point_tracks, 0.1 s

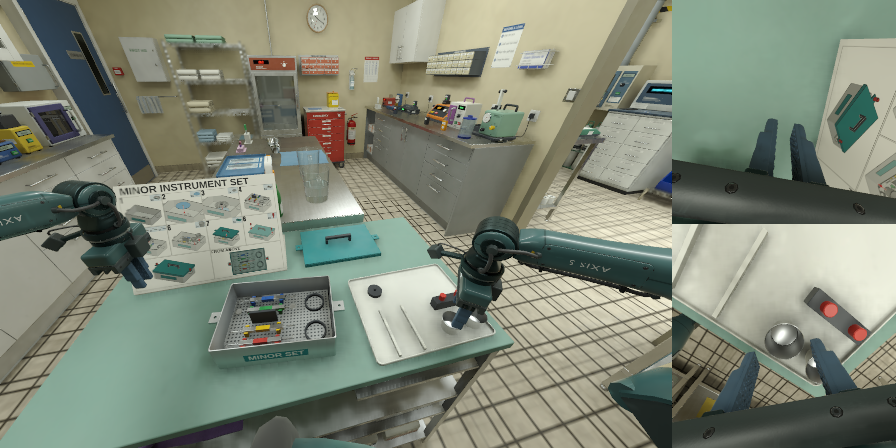R 276 196 504, 0 82 57, 44 -51 74, 56. L -446 127 516, 0 82 57, -11 -56 82, 16. Base. Camera 517, 0 -83 -56
0: (476.2, 272.9, 0.436)
1: (456.7, 324.2, 0.476)
2: (458.0, 297.2, 0.533)
10: (112.5, 236.9, 0.448)
11: (146.0, 272.3, 0.531)
12: (136.8, 284.1, 0.501)
base: (0.000, 0.000, 0.000)

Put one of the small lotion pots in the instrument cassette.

0: (472.2, 278.0, 0.448)
1: (453.7, 328.2, 0.487)
2: (455.2, 301.4, 0.543)
10: (112.6, 236.9, 0.448)
11: (146.1, 272.3, 0.531)
12: (136.9, 284.1, 0.501)
